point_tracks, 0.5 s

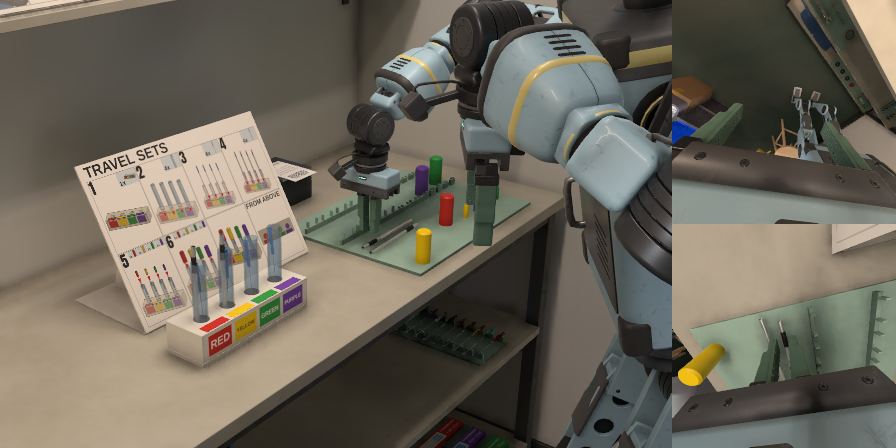R 66 2 1891, 0 92 39, -79 -24 56, 14. L 165 -12 1102, -1 92 40, 6 -39 92, 110. Base. Camera 807, 1 -92 -40
0: (369.0, 167.0, 1.844)
1: (375.4, 225.9, 1.882)
2: (361.4, 221.9, 1.901)
10: (485.0, 112.8, 1.054)
11: (473.8, 192.2, 1.161)
12: (482.3, 235.6, 1.042)
base: (0.000, 0.000, 0.000)

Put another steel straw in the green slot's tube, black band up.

0: (366.0, 184.9, 1.850)
1: (372.3, 243.3, 1.887)
2: (358.4, 239.0, 1.906)
10: (485.0, 112.8, 1.054)
11: (473.8, 192.2, 1.161)
12: (482.3, 235.5, 1.042)
